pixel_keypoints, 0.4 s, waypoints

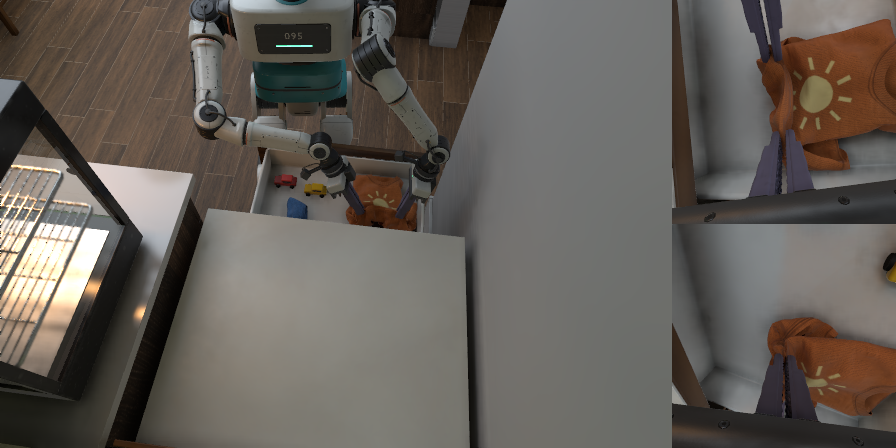R 73 -46 1377, 45 65 62, 11 -72 68, 5. L 198 -34 1372, -28 63 72, 10 -73 68, 6. Base. Camera 1829, 1 -50 -87

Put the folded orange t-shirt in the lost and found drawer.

R504453511521497508522492504 L577458511562497504562503508 B500500500
